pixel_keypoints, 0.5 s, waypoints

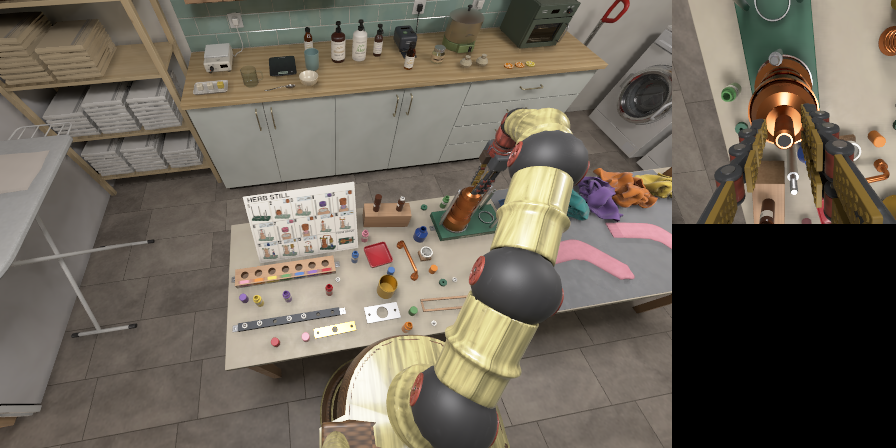R 525 -143 1051, 0 54 84, 6 84 -54, 32. Base. Camera 1895, 0 -53 -85

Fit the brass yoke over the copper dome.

R657392429638421437644438435 B500500500
